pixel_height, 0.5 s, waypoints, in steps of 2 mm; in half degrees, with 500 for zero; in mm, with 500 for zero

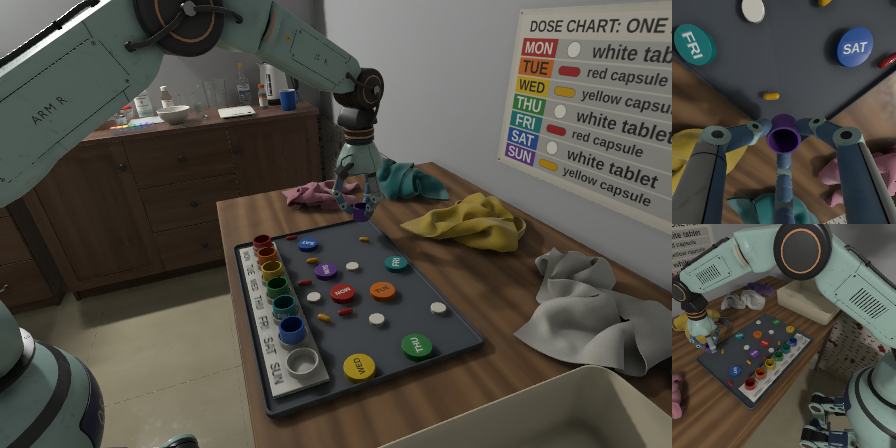R 34 368 743, 0 100 0, -56 0 83, 33, tips 0 -24 146, 20 12 146, -22 13 146. Camera 1220, -3 48 88, 100 6 0

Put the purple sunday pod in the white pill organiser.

R337239439500500500485t500509497i489494495m512494495
